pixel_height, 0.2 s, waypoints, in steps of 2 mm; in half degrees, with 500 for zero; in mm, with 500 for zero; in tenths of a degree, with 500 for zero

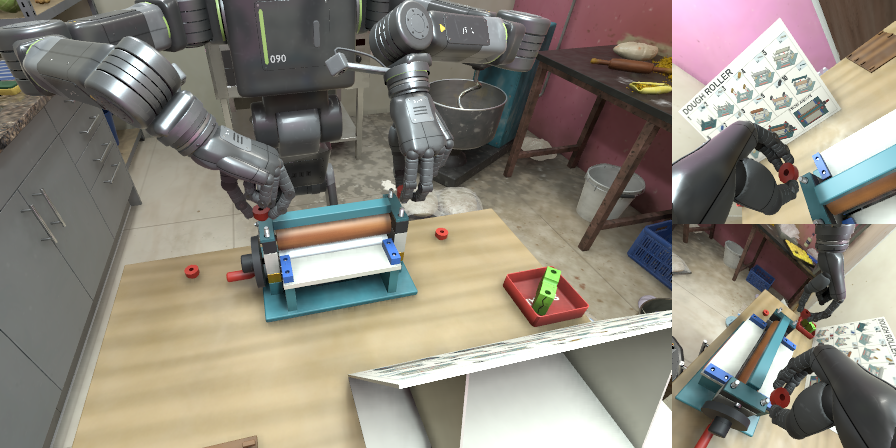R -115 336 435, 0 100 0, 98 0 19, 18, tips 15 31 124, 24 63 126, 6 64 125, -10 43 56, -22 42 51. L 104 337 485, 0 100 -1, -26 1 96, 17, tips 16 -32 124, 24 -64 125, 6 -63 125, -10 -43 56, -22 -42 51. Base. Camera 1429, -1 64 76, 100 1 0

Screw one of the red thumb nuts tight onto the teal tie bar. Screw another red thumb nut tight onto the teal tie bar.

R260214541500500500485t501513497i499492498m500494498r500500500l500500500 L402194540501497499486t502484495i498509497m500508497r500500500l500500501 B499500500
